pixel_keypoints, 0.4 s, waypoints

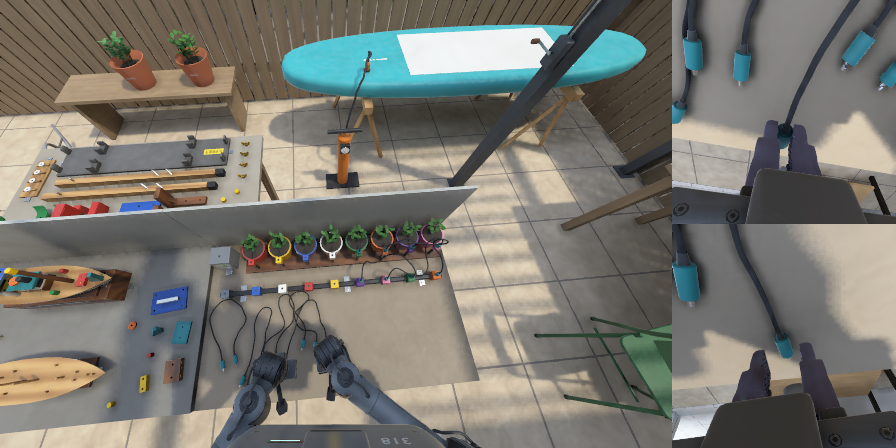R -5 494 774, 7 67 74, 98 -19 8, 30. L -166 497 753, 3 58 82, 99 -11 4, 13. Base. Head 0 66. Camera 954, 0 -41 -91

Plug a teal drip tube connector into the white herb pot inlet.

R493690558492716529505708531 L442716500453717500447719500
